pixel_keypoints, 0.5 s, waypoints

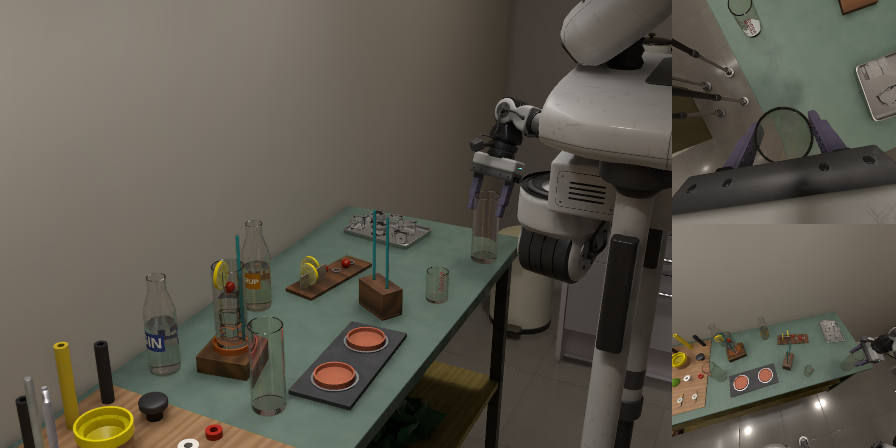R 344 -37 1938, -25 96 10, -73 -26 63, 65. Base. Camera 1701, -1 -92 -39

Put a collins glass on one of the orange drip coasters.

R661392497659473500634462495
